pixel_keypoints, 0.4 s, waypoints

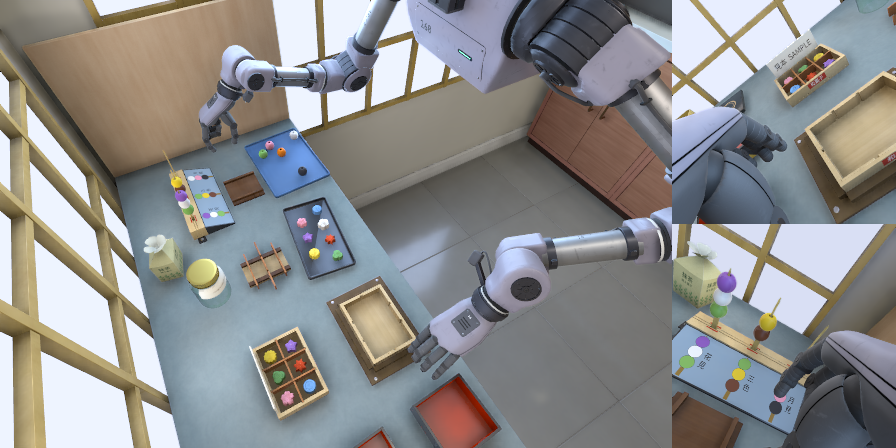R -320 -229 1066, 7 68 73, -91 34 -23, 29, tips 15 16 125, 23 77 126, 5 43 74, -11 40 66, -27 37 59. L 208 231 752, 2 59 81, 88 -39 26, 96, tips 15 12 123, 26 -105 124, 5 -106 125, -16 -106 122, -40 -102 103. Base. Camera 1654, -2 -59 -81

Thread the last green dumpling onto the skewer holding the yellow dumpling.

R413324595428373585415378590t500500500i500501500m500500500r500500500l500500500 L616636500625651500578691500t500500500 B500500500
